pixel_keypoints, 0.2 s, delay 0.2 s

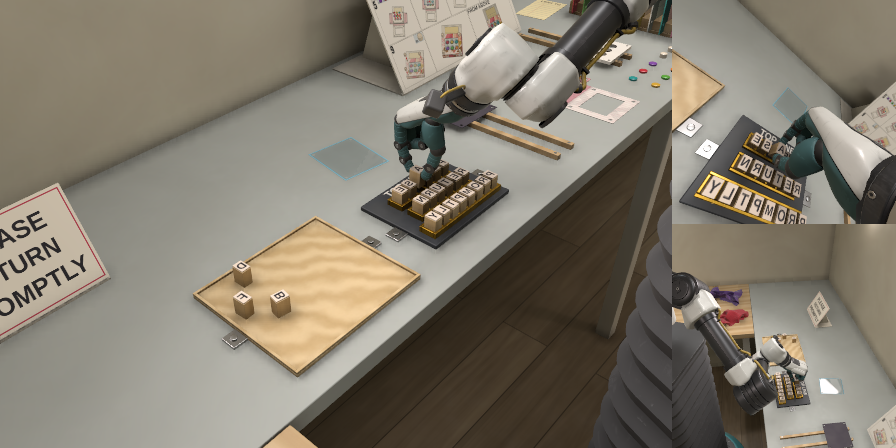R 122 -83 1014, 3 79 61, -71 -41 57, 6, tips 15 32 124, 16 62 125, 6 45 63, -11 43 56, -22 42 51. Base. Camera 604, -3 -80 -60

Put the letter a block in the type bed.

R583318508586429509575421506t501511497i502490497m500500500r500500500l500500500 B500500500
